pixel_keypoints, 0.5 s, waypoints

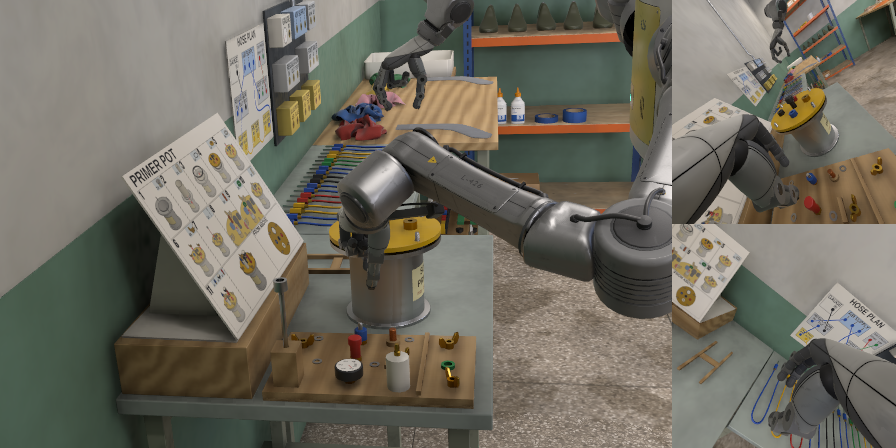R 145 -265 1862, 6 94 34, -99 0 17, 44, tips 14 20 134, 26 81 135, 7 81 136, -11 44 71. L 51 69 1304, 2 84 54, 17 53 -83, 18, tips 14 -23 135, 17 -68 136, 6 -47 80, -11 -43 72. Base. Camera 687, -6 -94 -34

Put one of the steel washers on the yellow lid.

R563236500580318499549319500t500500500i500500500m500500500r500500500 L533568532536664538535651527t502489500i501513500m500500500r500500501
